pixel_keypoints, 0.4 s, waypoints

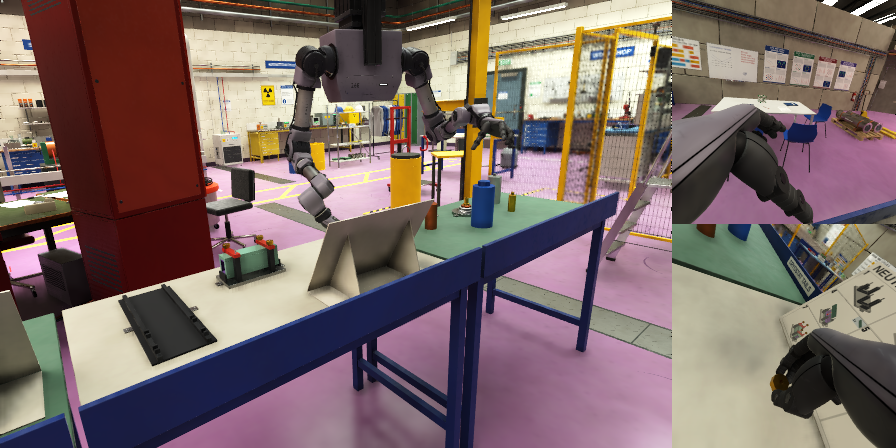R 22 96 1461, 4 96 28, 99 -1 -10, 17, tips 14 31 124, 22 65 125, 5 61 124, -12 42 56, -28 40 51. L 527 -276 1367, -41 83 -39, -63 5 77, 96, tips 15 12 123, 26 -105 124, 5 -106 125, -16 -106 122, -40 -102 103. Base. Camera 569, -4 -96 -28

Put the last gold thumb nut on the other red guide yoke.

R503465487501512487507512488t505533485i498481493m500485493r500500500l500500500 L660341500t500500500i500500500m500500500l500500500 B500500500
